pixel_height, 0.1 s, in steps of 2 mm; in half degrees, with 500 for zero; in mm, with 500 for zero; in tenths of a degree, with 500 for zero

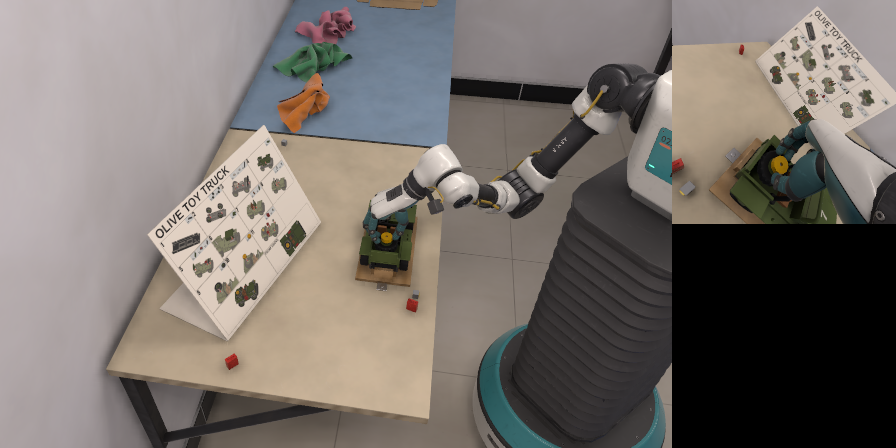R 108 986 969, 0 100 0, -100 0 -1, 26, tips 14 26 124, 24 67 126, 5 66 124, -10 40 63, -21 39 56. Base. Camera 1877, -1 70 72, 100 1 0

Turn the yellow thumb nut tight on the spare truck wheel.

R385235445499455500496t501501500i500494500m501497501r500500503l500500504 B500500500
